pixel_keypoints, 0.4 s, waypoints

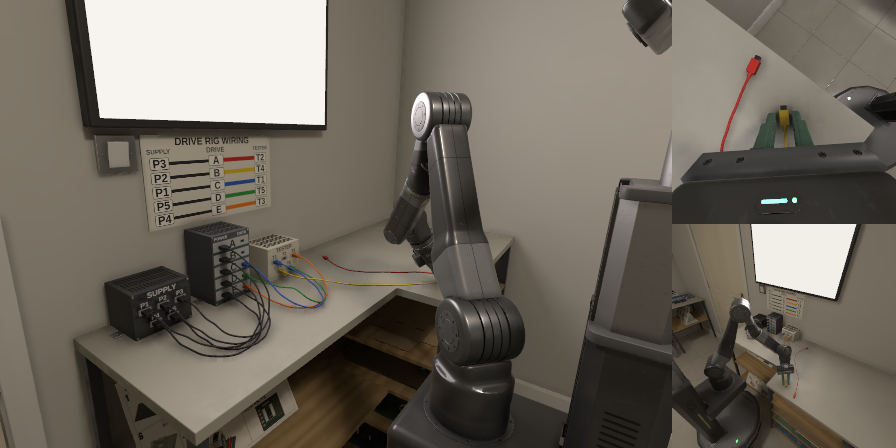R 323 170 1152, 48 83 28, 14 24 -96, 23. Base. Camera 459, 2 -97 -25

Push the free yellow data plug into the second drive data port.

R587533500601579491604583510 B500500500
